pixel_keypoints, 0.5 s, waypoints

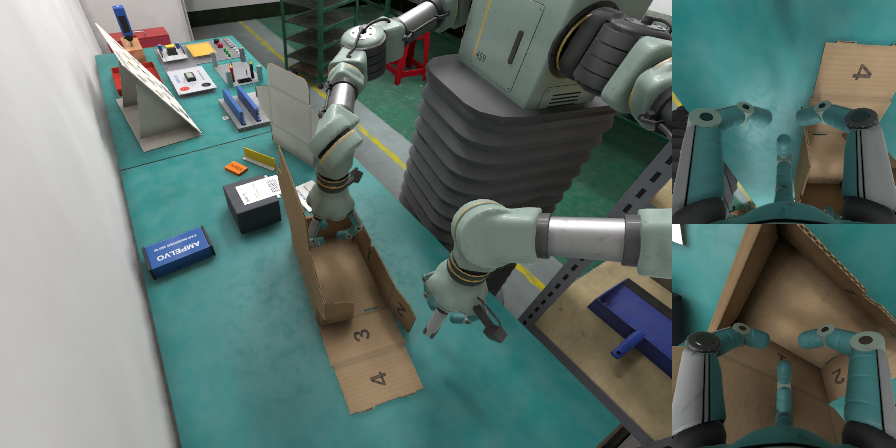R -18 26 750, -7 69 72, 40 69 -61, 36, tips 0 -26 133, 22 13 132, -23 13 132. L 191 174 625, -4 69 73, -63 55 -55, 30, tips 0 23 133, 20 -12 132, -20 -11 133. Base. Camera 655, 3 -69 -72

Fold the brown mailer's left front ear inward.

R493487560485526555496556552t500500500i500500500m500500500 L612613575588677563602647565t500500500i500500500m500500500 B500500500
